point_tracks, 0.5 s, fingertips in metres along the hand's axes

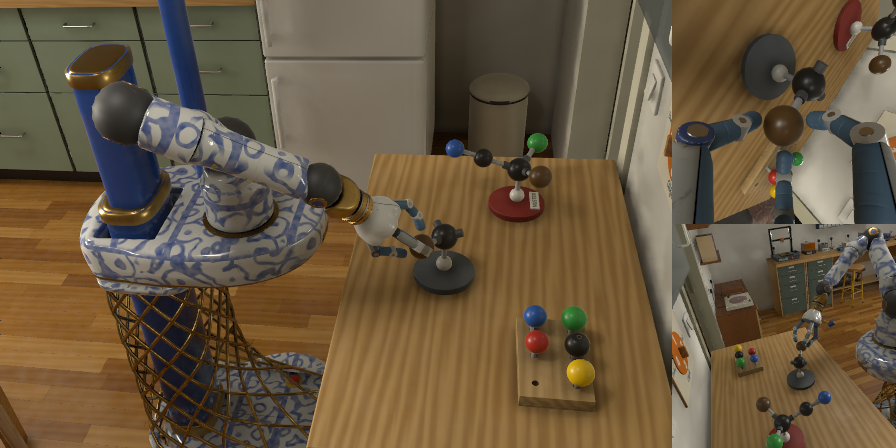R 147 35 1358, 69 39 60, 71 -54 -46, 51, tips 0 -34 146, 30 17 145, -28 16 146. Base. Camera 1001, -7 -79 -60
0: (371.4, 215.9, 1.285)
1: (399.9, 251.6, 1.374)
2: (429.0, 231.5, 1.341)
3 thumb: (0.000, -0.034, 0.146)
4 index: (0.030, 0.017, 0.145)
5 middle: (-0.028, 0.016, 0.146)
base: (0.000, 0.000, 0.000)

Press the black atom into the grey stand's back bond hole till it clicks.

0: (410.6, 193.6, 1.220)
1: (421.5, 251.4, 1.291)
2: (457.2, 231.0, 1.282)
4 index: (0.030, 0.017, 0.146)
5 middle: (-0.030, 0.017, 0.147)
